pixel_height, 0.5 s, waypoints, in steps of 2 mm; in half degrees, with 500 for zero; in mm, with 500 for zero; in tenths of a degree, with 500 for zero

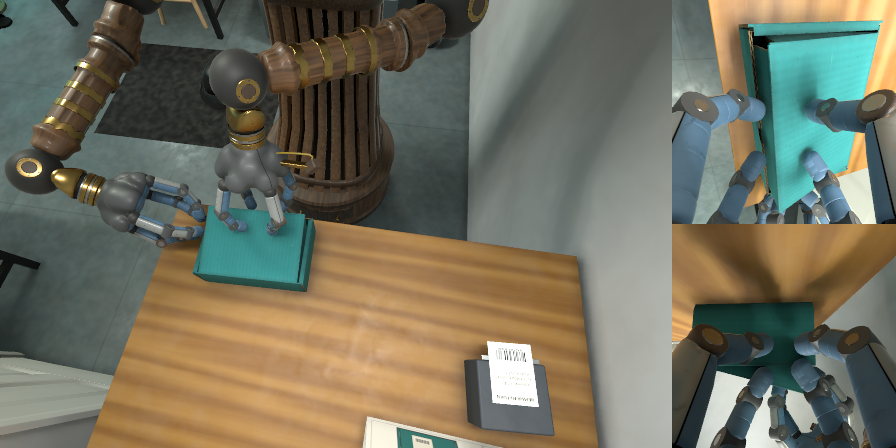R -329 656 283, 82 56 -13, 51 -59 63, 24, tips 0 -28 179, 28 0 179, 9 15 173, -29 -1 179. L -179 623 284, -9 94 -34, 61 -22 -76, 65, tips 0 43 178, 41 2 179, 0 -42 179, -43 0 179. Base. Camera 1531, -3 92 39, 100 4 0

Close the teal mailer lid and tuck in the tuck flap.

R175214453500497501513i500500500m491513506r501501499 L265210441516500497498t500499500i500498500m500501500r501499500 B500500500
